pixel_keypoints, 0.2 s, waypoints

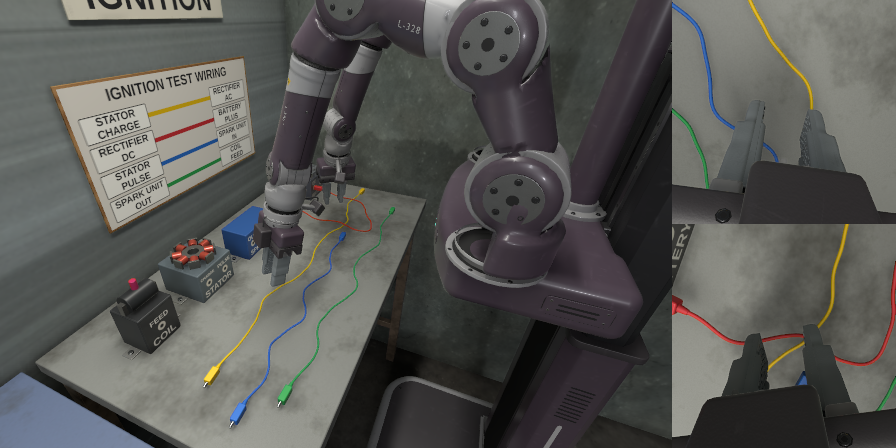R -8 -75 965, -7 72 69, 96 -14 24, 30. L -125 99 682, -20 86 47, -56 -49 66, 30. Base. Camera 535, 1 -85 -53

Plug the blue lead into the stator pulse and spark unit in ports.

R499412475488467481509465476 L437518433422589430439613428 B500500500
